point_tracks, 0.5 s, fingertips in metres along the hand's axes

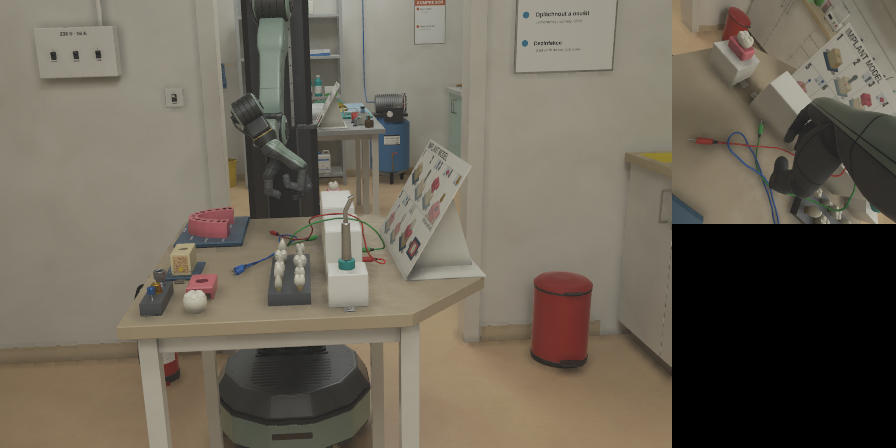R -134 -65 1854, -8 99 10, 98 6 20, 16, tips 22 32 129, 23 81 131, 8 52 89, -13 48 80. Base. Camera 550, -3 -96 -26
0: (288.8, 154.5, 1.842)
1: (278.8, 198.4, 1.851)
2: (292.0, 199.3, 1.858)
3 thumb: (0.022, 0.032, 0.129)
4 index: (0.023, 0.081, 0.131)
5 middle: (0.008, 0.052, 0.089)
6 ring: (-0.013, 0.048, 0.080)
base: (0.000, 0.000, 0.000)

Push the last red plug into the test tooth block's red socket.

0: (278.2, 180.6, 1.891)
1: (273.5, 220.4, 1.940)
2: (286.2, 220.2, 1.940)
5 middle: (0.007, 0.053, 0.089)
